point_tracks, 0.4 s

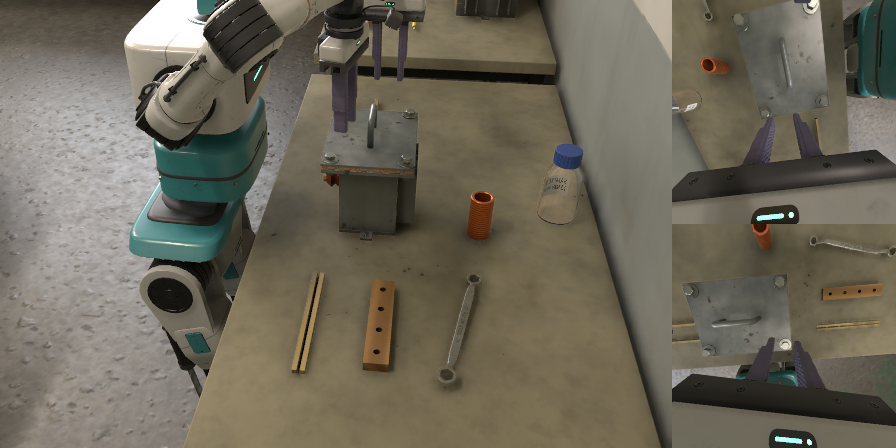R 16 -191 1330, 1 81 59, -34 55 -76, 35. L 108 -308 1477, 1 81 59, -98 -10 15, 35. Base. Camera 1784, 0 -81 -59
0: (344.0, 57.1, 1.260)
1: (348.7, 112.3, 1.351)
2: (338.9, 125.5, 1.309)
10: (390.1, 14.6, 1.407)
11: (374.7, 71.1, 1.482)
12: (401.3, 72.9, 1.473)
base: (0.000, 0.000, 0.000)

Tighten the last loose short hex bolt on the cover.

0: (359.5, 52.5, 1.251)
1: (351.7, 108.6, 1.341)
2: (365.6, 121.1, 1.302)
10: (370.9, 12.4, 1.409)
11: (358.6, 73.1, 1.467)
12: (380.0, 66.7, 1.492)
